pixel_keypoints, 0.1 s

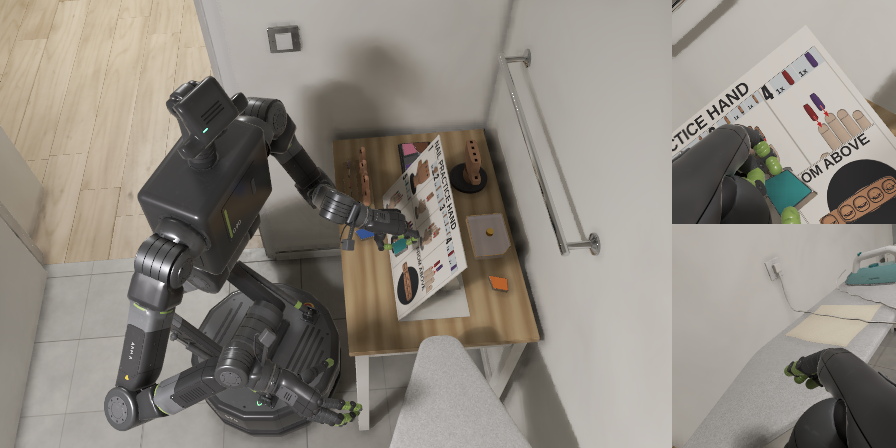R 12 330 1272, 80 -2 61, 47 66 -59, 96, tips 15 -12 123, 21 106 124, 4 106 125, -13 107 122, -28 104 102. L 168 58 1611, 36 57 74, -93 22 28, 21, tips 17 -21 107, 17 -71 108, 6 -45 63, -10 -42 56, -22 -42 51. Base. Camera 1525, -5 -57 -82

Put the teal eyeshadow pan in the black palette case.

R456756500492706500518774500 L557467486571509483580505485t499491498i501510496m500500501r500500500l500500500 B500500500
